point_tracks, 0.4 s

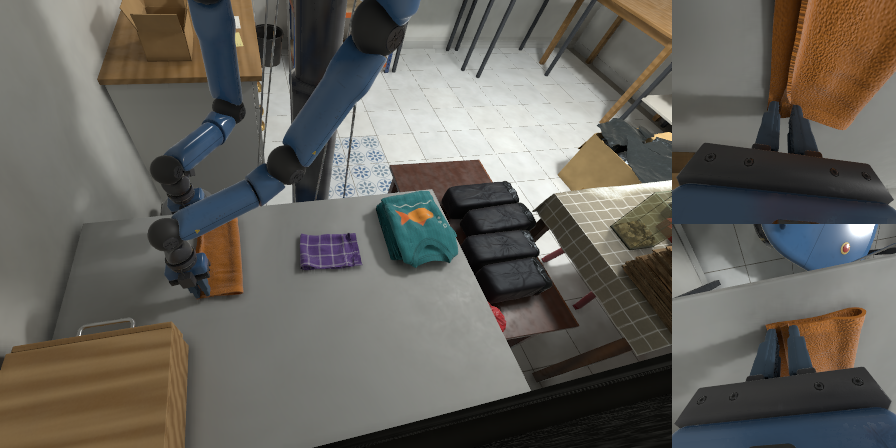R -419 -5 1036, 8 60 80, 97 -23 8, 16. L -364 181 906, 7 71 70, 97 -21 11, 16. Base. Camera 900, 10 -58 -81
0: (183.2, 195.8, 0.940)
1: (194.4, 222.7, 1.034)
2: (205.9, 220.1, 1.037)
10: (183.6, 262.3, 0.821)
11: (207.7, 288.2, 0.908)
12: (194.3, 291.4, 0.904)
base: (0.000, 0.000, 0.000)

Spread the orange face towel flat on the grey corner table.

0: (181.9, 195.9, 0.938)
1: (187.5, 223.2, 1.029)
2: (199.6, 221.5, 1.036)
10: (179.4, 262.5, 0.819)
11: (199.5, 289.8, 0.905)
12: (185.5, 292.3, 0.898)
